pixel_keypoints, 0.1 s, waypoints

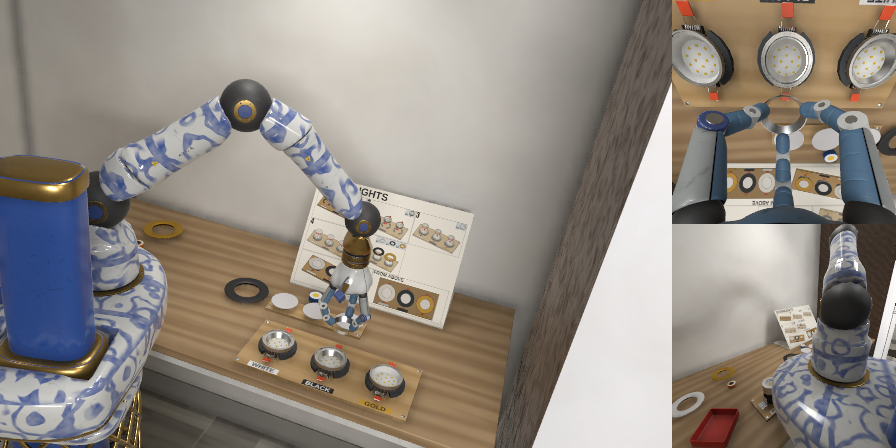R 20 212 1362, -14 88 45, -66 -43 62, 41, tips 0 -27 146, 25 15 146, -26 13 146. Base. Camera 899, 13 -88 -45

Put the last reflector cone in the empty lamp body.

R536590476535668480520651474t500505498i491495497m510496497 B501500500
